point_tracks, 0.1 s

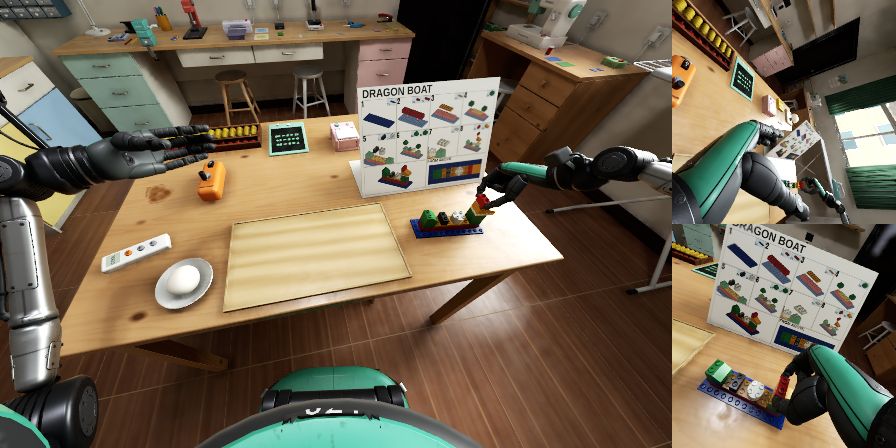R 370 -61 557, -32 60 73, -10 -79 61, 13, tips 14 29 124, 15 68 125, 6 45 63, -10 43 56, -22 42 51. L -255 -147 380, 99 -10 -8, -2 51 -86, 96, tips 15 12 123, 21 -106 124, 4 -106 125, -13 -107 122, -28 -104 102. Base. Head -2 44. Camera 513, 0 -61 -79
0: (529.9, 159.5, 0.469)
1: (487.2, 203.5, 0.547)
2: (480.5, 193.9, 0.567)
3: (0.014, 0.029, 0.124)
4: (0.015, 0.068, 0.125)
5: (0.006, 0.045, 0.063)
6: (-0.010, 0.043, 0.056)
7: (-0.022, 0.042, 0.051)
10: (120.4, 145.4, 0.390)
11: (161.8, 143.6, 0.331)
12: (203.0, 131.1, 0.430)
13: (0.015, 0.012, 0.123)
14: (0.021, -0.106, 0.124)
15: (0.004, -0.106, 0.125)
16: (-0.013, -0.107, 0.122)
17: (-0.028, -0.104, 0.102)
base: (0.000, 0.000, 0.000)
head: (-0.033, 0.774)

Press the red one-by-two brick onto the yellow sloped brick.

0: (528.8, 160.8, 0.472)
1: (485.1, 202.4, 0.553)
2: (481.1, 196.6, 0.566)
3: (0.019, 0.064, 0.109)
4: (0.022, 0.032, 0.109)
5: (0.006, 0.044, 0.063)
7: (-0.021, 0.042, 0.051)
10: (120.5, 145.5, 0.390)
11: (161.8, 143.7, 0.331)
12: (203.0, 131.2, 0.430)
